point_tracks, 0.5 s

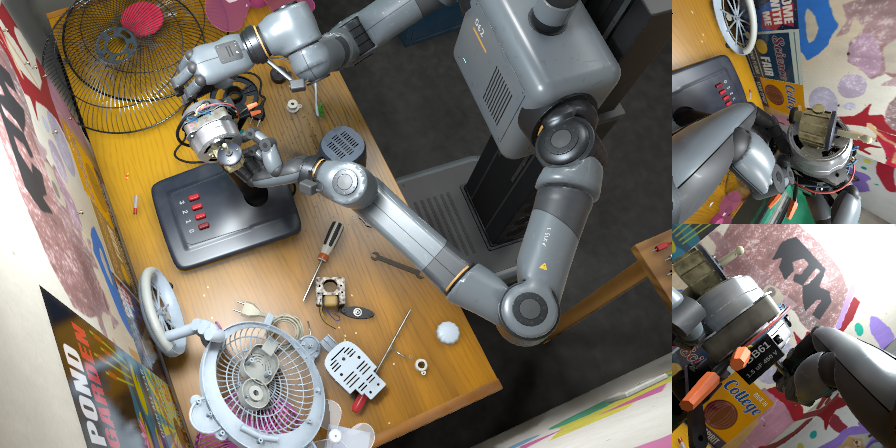R -256 -221 1153, -66 39 64, -63 18 -75, 0, tips 15 44 121, 24 49 124, 6 49 121, -14 43 56. L -172 -150 1149, -65 -76 -3, 61 -51 -61, 0, tips 17 -36 108, 24 -53 109, 6 -44 65, -13 -41 58. Base. Camera 1384, 4 -38 -93
0: (225.5, 58.0, 1.076)
1: (191.7, 95.6, 1.161)
2: (182.5, 96.0, 1.146)
3: (0.015, 0.044, 0.121)
4: (0.024, 0.049, 0.124)
5: (0.006, 0.049, 0.121)
6: (-0.014, 0.043, 0.056)
10: (281.1, 189.0, 1.152)
11: (238.5, 133.0, 1.143)
12: (232.5, 139.8, 1.155)
13: (0.017, -0.036, 0.108)
14: (0.024, -0.053, 0.109)
15: (0.006, -0.044, 0.065)
16: (-0.013, -0.041, 0.058)
base: (0.000, 0.000, 0.000)

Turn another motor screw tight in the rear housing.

0: (226.4, 58.0, 1.074)
1: (192.4, 95.6, 1.158)
2: (183.1, 96.1, 1.143)
3: (0.022, 0.071, 0.106)
4: (0.023, 0.032, 0.115)
5: (0.006, 0.041, 0.116)
6: (-0.013, 0.043, 0.057)
10: (279.7, 190.6, 1.153)
11: (238.8, 133.4, 1.143)
12: (232.1, 140.2, 1.154)
13: (0.019, -0.045, 0.103)
14: (0.024, -0.045, 0.104)
15: (0.006, -0.044, 0.064)
16: (-0.013, -0.042, 0.057)
